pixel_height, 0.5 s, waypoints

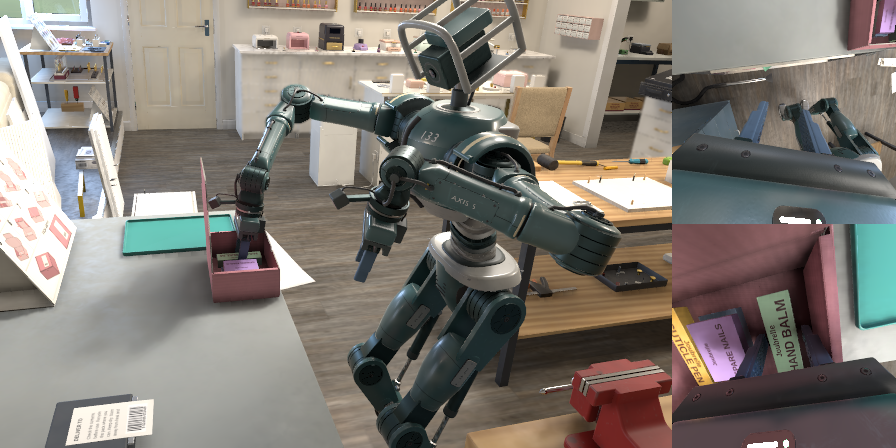R -210 668 1319, -17 98 -6, -26 2 97, 48. L 71 474 925, -24 95 20, 7 -19 98, 44. Base. Camera 688, 2 39 92, 100 -5 0

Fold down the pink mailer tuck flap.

R239220122496507491500 L297248215502556517500 B500500500
